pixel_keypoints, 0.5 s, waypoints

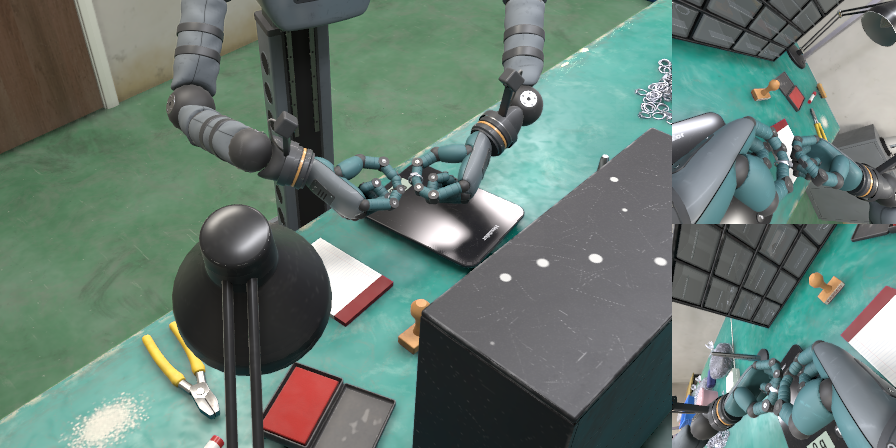R 95 -69 1095, 89 -27 36, 37 90 -24, 0, tips 18 42 106, 19 51 108, 7 45 63, -10 43 56, -22 42 51. L 107 -61 1105, -98 18 8, -13 -88 46, 0, tips 17 -41 106, 21 -50 107, 7 -45 64, -10 -42 56, -22 -42 51. Camera 1581, -3 -75 -66

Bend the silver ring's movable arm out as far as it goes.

R491454484559419498563438500t500499499i501500499m500500500r500500499l500499499 L651405487571429502573447501t501494497i500505497m500500500r500499500l500500500
